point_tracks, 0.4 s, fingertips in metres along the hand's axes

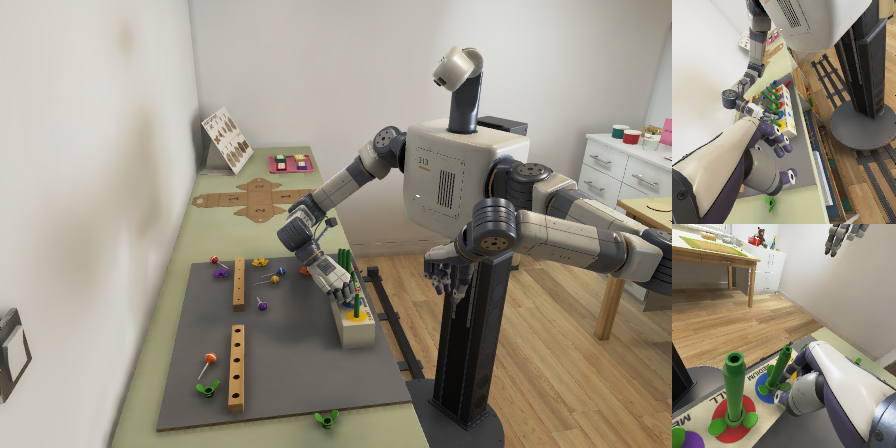R 31 198 1297, 32 79 52, 61 25 -75, 3, tips 15 33 124, 16 57 125, 7 45 64, -10 42 57, -22 42 52. L 227 137 994, -3 91 41, 41 39 -83, 23, tips 15 -28 125, 24 -66 125, 6 -66 125, -10 -40 66, -21 -39 59. Base. Camera 806, 1 -91 -41
0: (332.4, 264.5, 1.234)
1: (344.3, 297.3, 1.305)
2: (349.8, 300.4, 1.288)
3 thumb: (0.015, 0.033, 0.124)
4 index: (0.016, 0.057, 0.125)
5 middle: (0.007, 0.045, 0.064)
6 ring: (-0.010, 0.042, 0.057)
7 little: (-0.022, 0.042, 0.052)
10: (456.0, 237.5, 0.945)
11: (454.9, 296.8, 0.977)
12: (442.0, 286.0, 1.012)
13 thumb: (0.015, -0.028, 0.125)
14 index: (0.024, -0.066, 0.125)
15 middle: (0.006, -0.066, 0.125)
16 ring: (-0.010, -0.040, 0.066)
17 little: (-0.021, -0.039, 0.059)
base: (0.000, 0.000, 0.000)

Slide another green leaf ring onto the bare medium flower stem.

0: (332.5, 264.3, 1.234)
1: (344.7, 297.3, 1.304)
2: (349.5, 300.1, 1.289)
3 thumb: (0.016, 0.040, 0.122)
4 index: (0.017, 0.050, 0.123)
6 ring: (-0.011, 0.042, 0.057)
7 little: (-0.021, 0.041, 0.052)
10: (455.9, 237.5, 0.945)
11: (460.4, 301.5, 0.962)
12: (437.0, 281.8, 1.027)
13 thumb: (0.015, 0.007, 0.124)
14 index: (0.019, -0.103, 0.125)
15 middle: (0.006, -0.044, 0.086)
